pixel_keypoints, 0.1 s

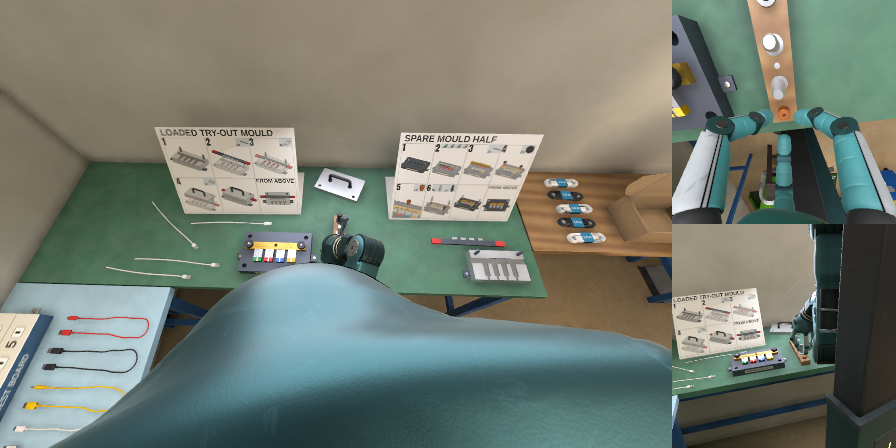R 8 127 780, 0 46 89, 77 56 -29, 30, tips 0 -24 153, 20 12 153, -20 12 153. Base. Camera 821, 0 -46 -89

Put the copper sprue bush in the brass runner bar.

R502543524494556522509573519t500499500i500501500m500500500
